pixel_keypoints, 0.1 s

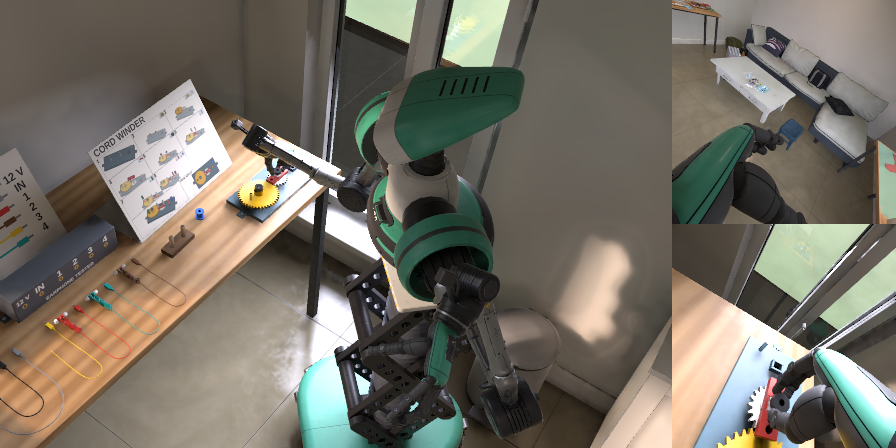R -179 -168 2298, -7 67 74, 69 -50 52, 17, tips 16 28 124, 24 59 125, 7 61 125, -10 43 56, -22 42 51. L 78 257 1214, -87 42 24, -24 -81 54, 96, tips 15 12 123, 21 -106 124, 4 -106 125, -13 -107 122, -28 -104 102. Base. Camera 1613, 8 -69 -72

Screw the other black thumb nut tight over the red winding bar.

R442373500439419502443414498t502513496i499494498m500494498r500500500l500500500 L614693500 B500500500
